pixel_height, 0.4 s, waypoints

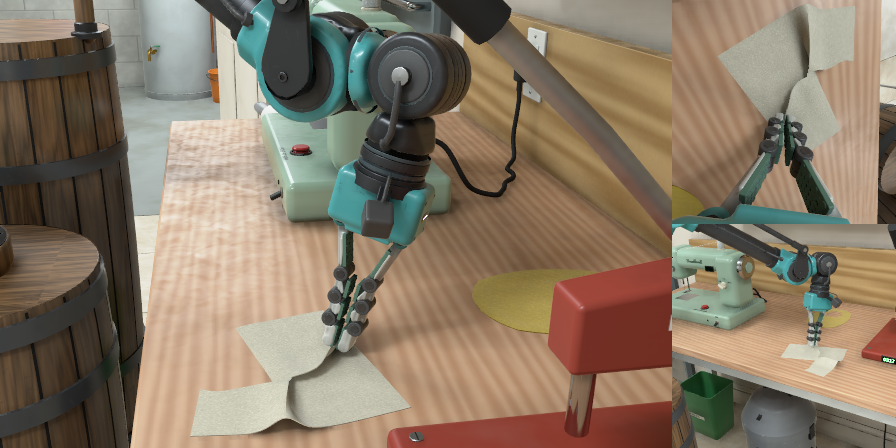R 8 366 673, -26 97 -1, -91 -24 35, 2. Camera 392, 0 36 93, 100 0 0

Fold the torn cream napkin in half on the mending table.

R340328027500500500503
